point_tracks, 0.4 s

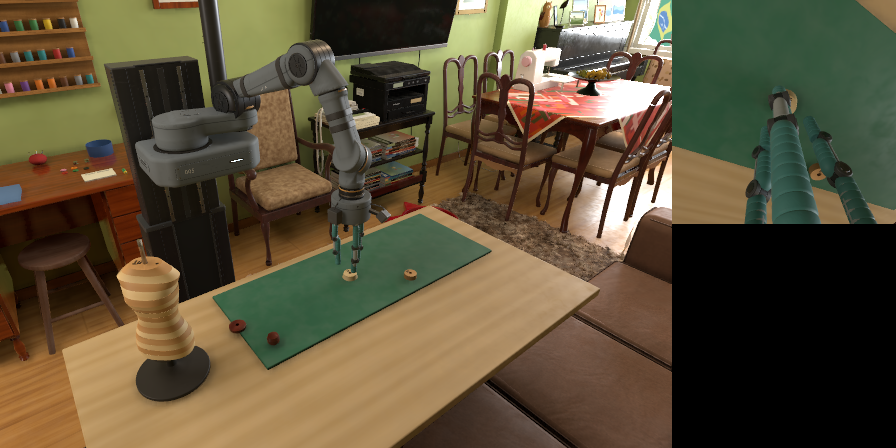R 38 100 1177, 0 87 49, -30 -47 83, 49. Base. Camera 1526, -1 -87 -49
0: (349.7, 221.3, 1.118)
1: (353.1, 266.9, 1.148)
2: (344.8, 253.3, 1.205)
base: (0.000, 0.000, 0.000)

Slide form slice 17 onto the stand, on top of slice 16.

0: (349.6, 224.8, 1.124)
1: (353.4, 270.1, 1.154)
2: (345.1, 256.4, 1.211)
